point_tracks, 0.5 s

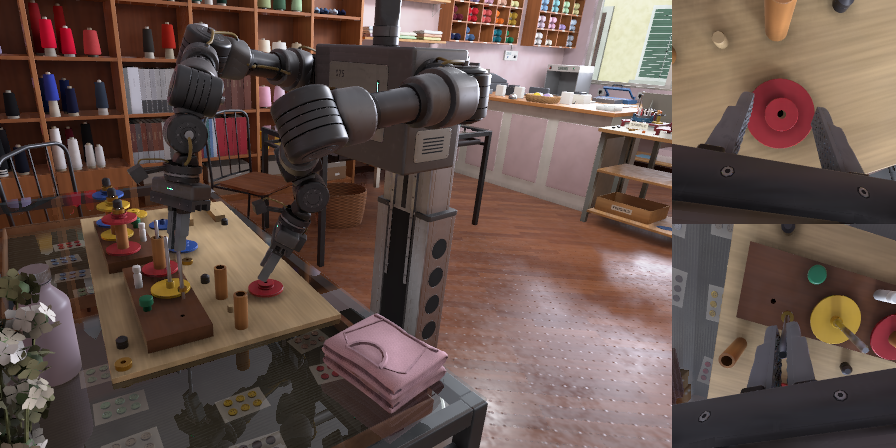R -304 37 884, -14 97 19, -86 -21 47, 7. L -160 101 1045, -51 82 28, -7 -36 93, 56. Base. Camera 548, 4 -93 -36
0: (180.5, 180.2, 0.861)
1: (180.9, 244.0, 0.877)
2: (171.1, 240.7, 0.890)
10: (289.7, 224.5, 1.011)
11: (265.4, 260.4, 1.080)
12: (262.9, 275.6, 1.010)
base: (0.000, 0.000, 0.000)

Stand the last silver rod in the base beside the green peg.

0: (180.1, 184.7, 0.852)
1: (178.8, 248.7, 0.869)
2: (171.4, 246.2, 0.879)
10: (289.6, 224.3, 1.012)
11: (265.4, 260.2, 1.081)
12: (262.8, 275.3, 1.010)
